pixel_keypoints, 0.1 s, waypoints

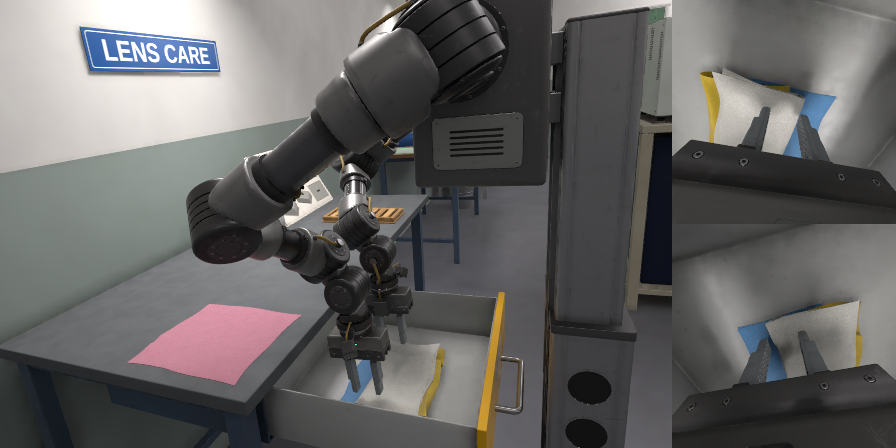R 134 266 1036, 19 95 24, 90 -7 -43, 38. L 62 320 873, 19 95 24, -90 7 43, 38. Base. Camera 1288, -10 -96 -28

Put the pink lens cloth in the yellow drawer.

R547597500543666501569668498 L519658501516737502545741499 B500500499
